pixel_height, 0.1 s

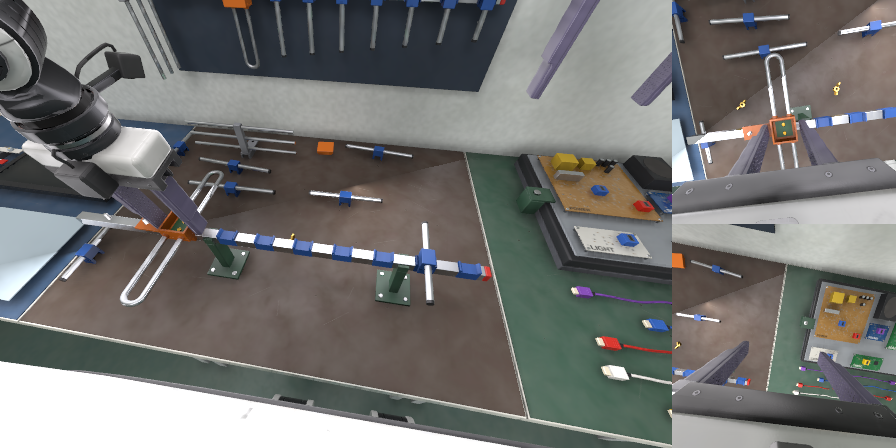R 348 161 360, 0 100 0, 99 0 -14, 128. L -247 314 252, 2 99 14, 99 0 -16, 56. Base. Head 8 52. Camera 434, 0 78 62, 100 0 0

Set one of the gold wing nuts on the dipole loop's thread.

R590089273 L175210143499501500500 B500500500
